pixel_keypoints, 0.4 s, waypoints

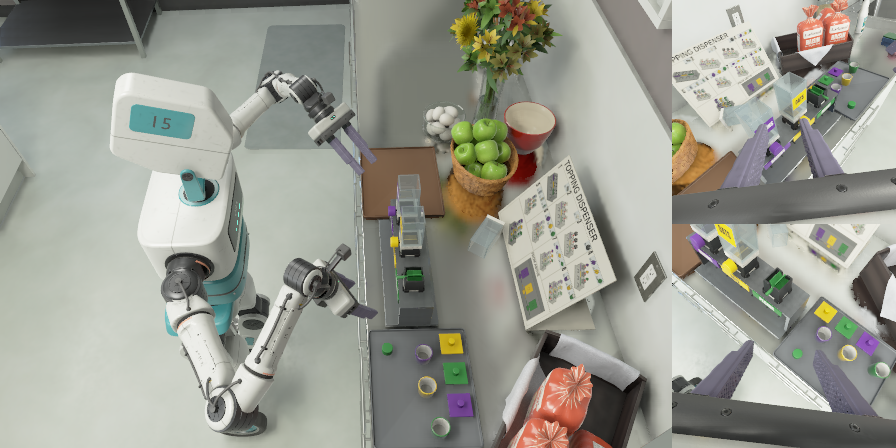R 58 179 1259, 48 29 83, 53 66 -53, 85. L 80 -162 1431, 65 75 12, -64 62 -45, 45. Base. Camera 2283, -4 -61 -79

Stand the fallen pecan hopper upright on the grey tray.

R499596500511587500535634500 L500359500 B519500510
